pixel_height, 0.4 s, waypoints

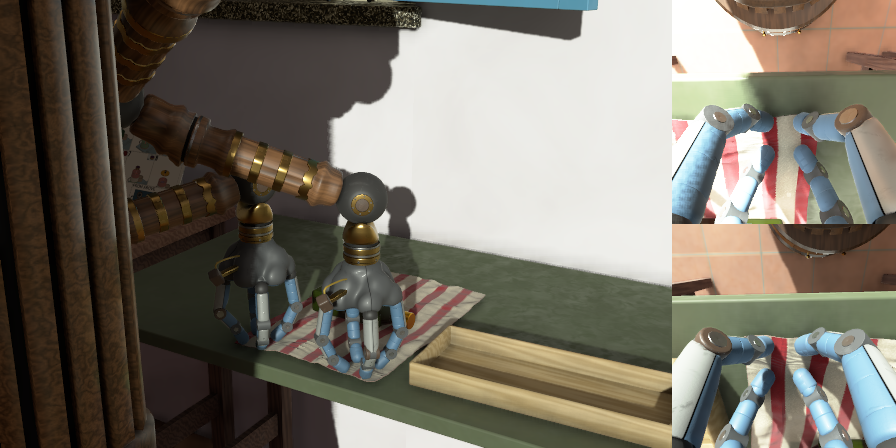R 39 656 1291, 0 100 0, -21 0 98, 38, tips 0 -29 178, 29 0 178, 0 29 179, -29 0 179. L -141 656 1399, 0 100 0, -98 0 -21, 38, tips 0 28 178, 29 0 178, 0 -29 179, -30 0 179. Base. Camera 675, 0 31 95, 100 1 0

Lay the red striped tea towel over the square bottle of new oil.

R360359015500500500488t500505500i494500500m500492500r507500500 L263333016500500500487t500495500i494500501m500508500r508500500
